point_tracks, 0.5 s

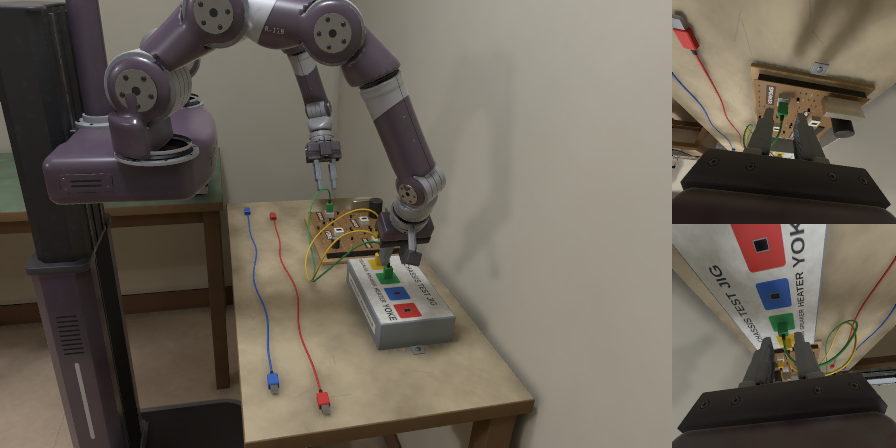R 115 64 1003, -11 59 80, -98 9 -20, 30. L -26 -108 1422, 11 99 -8, 97 -9 21, 30. Base. Camera 605, 4 -91 -42
0: (405.8, 219.5, 0.907)
1: (404.4, 253.9, 1.008)
2: (380.6, 256.5, 0.998)
10: (321.3, 143.3, 1.432)
11: (334.3, 184.1, 1.427)
12: (317.1, 185.4, 1.416)
base: (0.000, 0.000, 0.000)

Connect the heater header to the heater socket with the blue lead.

0: (367.3, 201.4, 0.865)
1: (381.7, 253.2, 0.938)
2: (355.9, 258.4, 0.930)
10: (301.7, 127.1, 1.380)
11: (314.5, 169.2, 1.418)
12: (297.0, 171.3, 1.409)
